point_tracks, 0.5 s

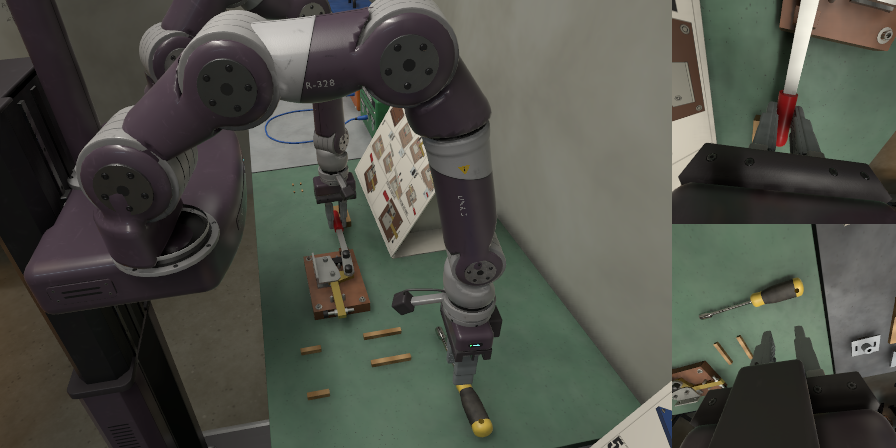R 188 216 741, 7 80 59, 5 59 -80, 29. L 2 -7 1211, 6 81 58, -98 14 -10, 20. Base. Camera 758, -6 -80 -59
0: (465.9, 310.3, 0.670)
1: (454.8, 352.3, 0.761)
2: (462.8, 379.0, 0.722)
10: (333.0, 178.4, 1.141)
11: (327.9, 221.5, 1.209)
12: (344.0, 219.2, 1.213)
base: (0.000, 0.000, 0.000)

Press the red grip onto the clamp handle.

0: (466.0, 310.2, 0.670)
1: (454.8, 352.2, 0.761)
2: (462.9, 378.9, 0.722)
10: (333.8, 181.0, 1.131)
11: (330.5, 224.1, 1.199)
12: (342.9, 222.3, 1.202)
